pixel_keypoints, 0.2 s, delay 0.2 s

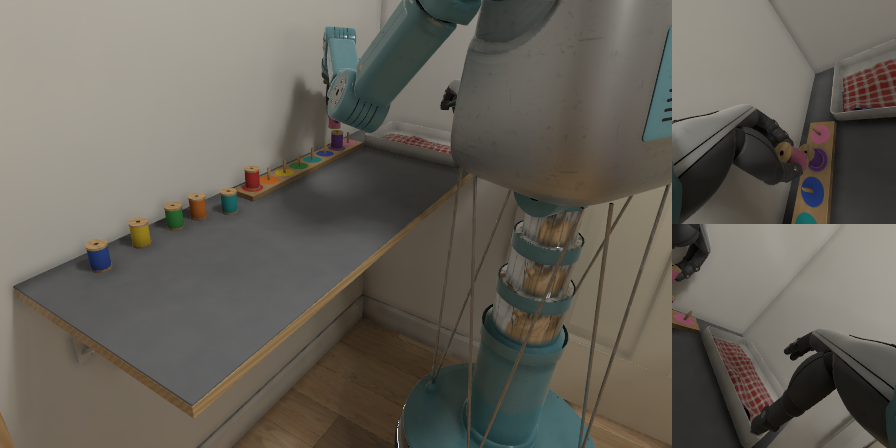R 282 -261 1201, -6 52 85, -4 -86 52, 96, tips 16 -12 123, 21 106 124, 4 106 125. L -1 -285 1280, -3 87 50, 17 49 -85, 26, tips 16 -24 125, 22 -64 126, 5 -65 126. Base. Camera 461, 3 -88 -47

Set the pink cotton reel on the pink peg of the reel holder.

R627283500t500501501i500500501m500500500 L512266542510336546509331535t501489498i499508498m500502499 B500500500
